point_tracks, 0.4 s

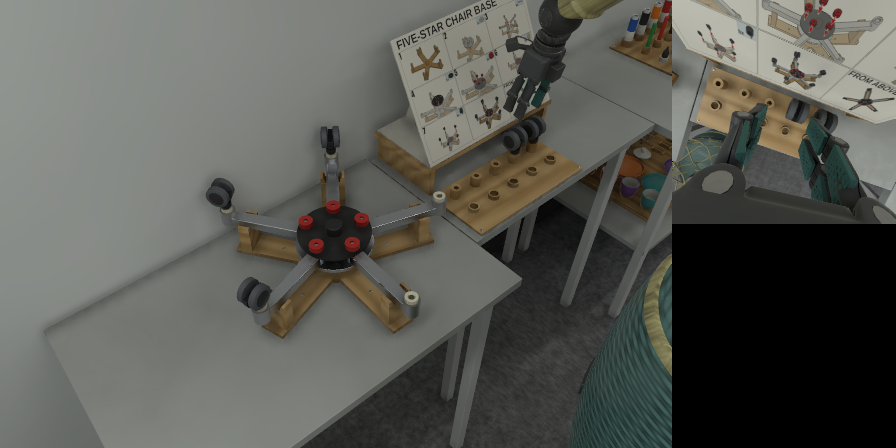R 427 -277 1425, -9 61 79, 74 -49 46, 53. Camera 1033, -4 -70 -71
0: (541.2, 58.1, 1.330)
1: (513.0, 107.7, 1.408)
2: (532.5, 94.8, 1.442)

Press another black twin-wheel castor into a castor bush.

0: (542.4, 78.1, 1.386)
1: (515.5, 124.1, 1.467)
2: (536.0, 111.9, 1.497)
